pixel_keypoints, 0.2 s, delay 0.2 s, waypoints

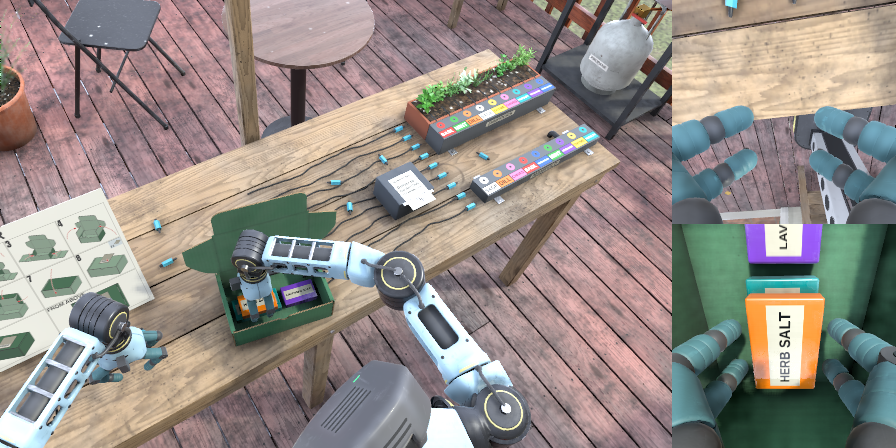R -185 179 1236, -7 56 82, 35 79 -51, 64, tips 19 -40 131, 19 41 131, -19 41 131, -19 -39 131. L -394 275 1022, -7 57 82, 91 -30 29, 39, tips 18 27 112, 19 -28 112, -19 -28 112, -19 27 112. Base. Camera 1171, 7 -57 -82

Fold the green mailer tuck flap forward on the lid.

R418575500415586503427638498t500493500i500505500m500505500r500494500 L281674500315700501281719499t500500500i500500500m500500500r500500500 B500501500
